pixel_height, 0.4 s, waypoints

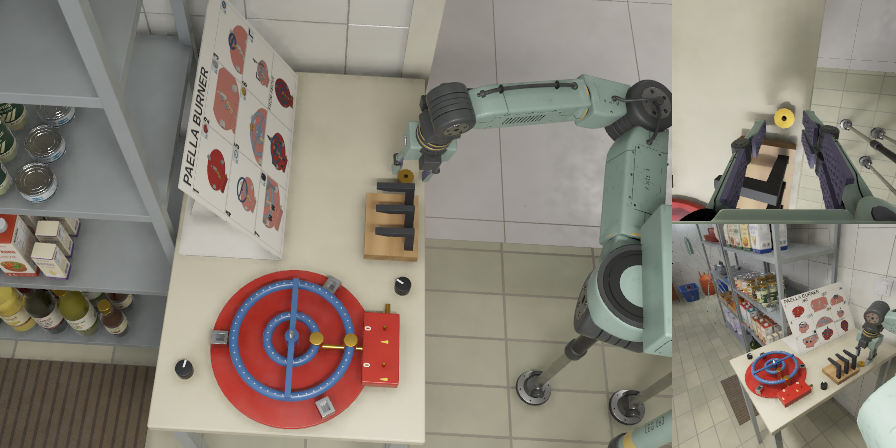R 176 1262 744, -14 98 14, 99 13 4, 46. Camera 1323, 2 90 44, 100 -3 0

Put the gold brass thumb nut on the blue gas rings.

R405174021483500485500
